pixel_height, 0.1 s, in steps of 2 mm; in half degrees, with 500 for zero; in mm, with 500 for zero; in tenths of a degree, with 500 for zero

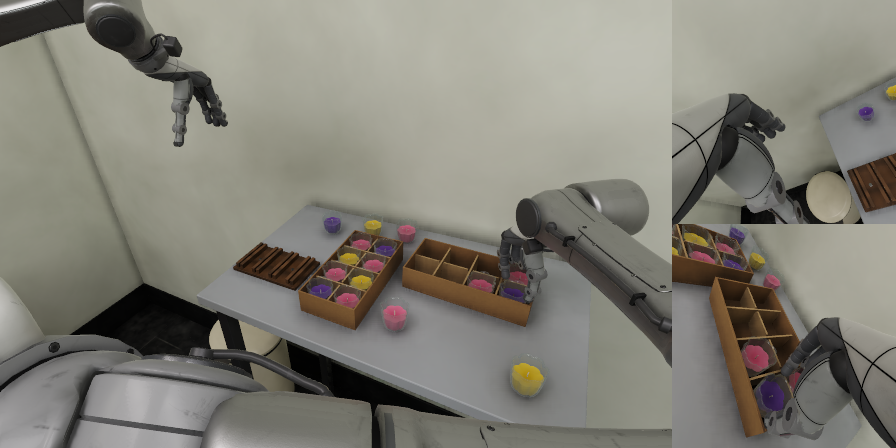R 289 474 548, 0 100 0, -19 0 98, 32, tips 13 16 134, 16 81 136, 7 48 70, -11 46 61. L -274 225 751, 0 100 0, -33 0 -94, 104, tips 9 10 133, 25 -112 135, 6 -113 135, -11 -113 131. Base. Camera 1339, -3 52 85, 100 6 0

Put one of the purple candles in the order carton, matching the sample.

R516278440500500500509t499494500i500508500m500499504r500499505 L201128557500500500500 B500500500
